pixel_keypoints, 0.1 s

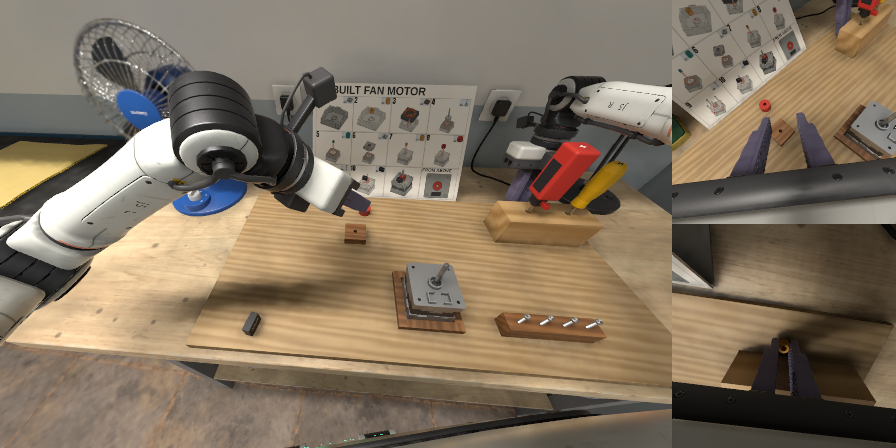R 453 -36 579, -1 81 59, 100 5 -5, 15. L 30 -45 404, 49 12 86, 72 50 -48, 38. Base. Camera 1330, 0 -69 -72

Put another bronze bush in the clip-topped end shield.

R700403486671471487679472488 B500500500
